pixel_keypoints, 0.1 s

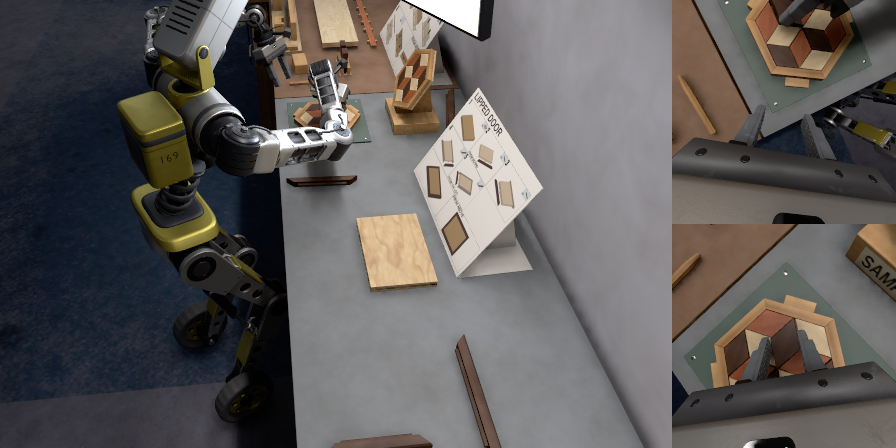R 2 -378 1875, 21 30 93, 92 27 -29, 37. L -174 -471 1892, 36 81 46, -52 58 -62, 51. Base. Camera 1897, 0 -73 -69

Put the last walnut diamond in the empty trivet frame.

R493293504494323502507328503 L431230500 B500500500
